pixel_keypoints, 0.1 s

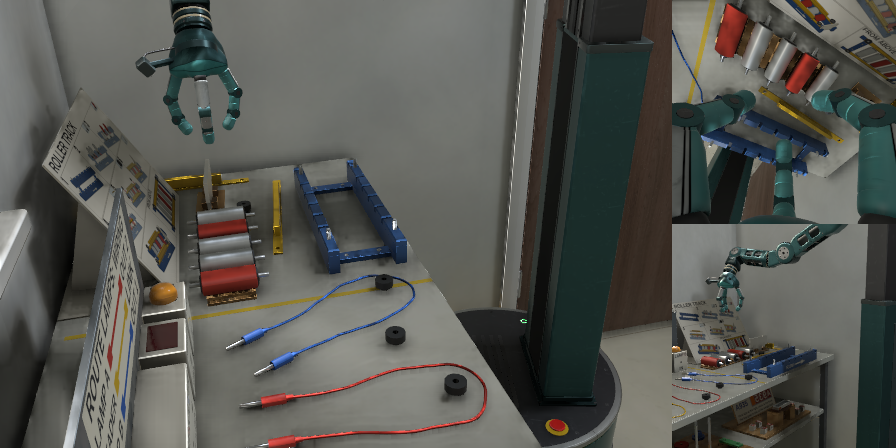R -214 -161 1094, 5 88 46, -20 -45 87, 60, tips 0 -39 152, 33 19 153, -33 19 153. Base. Camera 603, -5 -89 -46

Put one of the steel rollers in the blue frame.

R363272512374390510373364513t500500501i500500500m500500500 B500500500
